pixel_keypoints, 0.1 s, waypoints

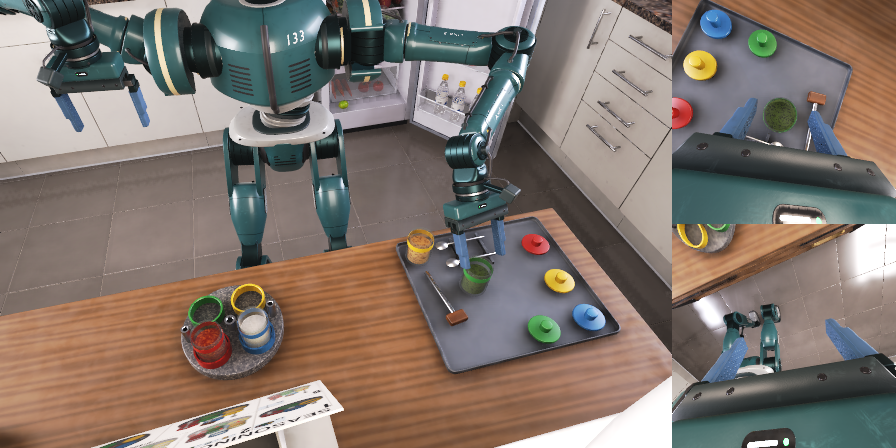R -416 -190 806, 2 68 73, -99 9 -6, 110. L 288 62 858, 23 94 27, -92 30 -25, 72. Base. Camera 785, -2 -68 -73

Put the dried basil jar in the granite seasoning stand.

R247253500 L632477527622571527659549525 B500499500
